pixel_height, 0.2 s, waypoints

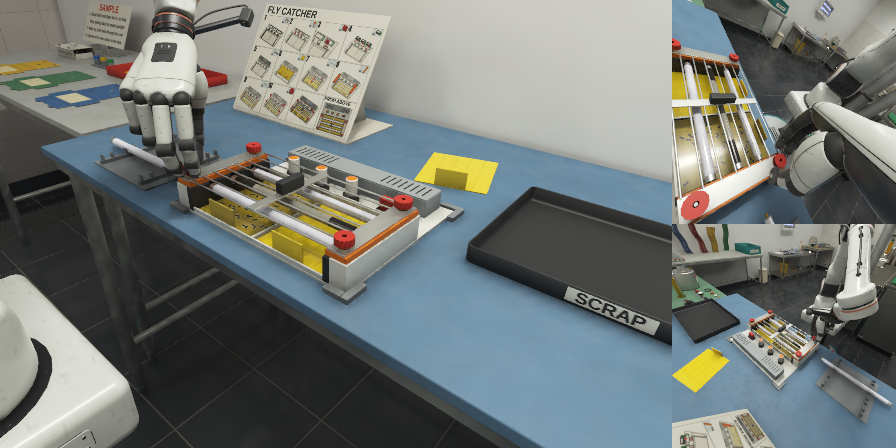R -234 291 704, 2 100 -1, -1 -1 -100, 35, tips 21 39 176, 34 95 178, 9 95 178, -14 58 94, -31 56 85. Base. Camera 380, 1 50 86, 100 -1 0

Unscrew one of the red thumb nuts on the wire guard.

R190160085501544502501t499501500i499500500m500500500r500500499l500500500 B500500500
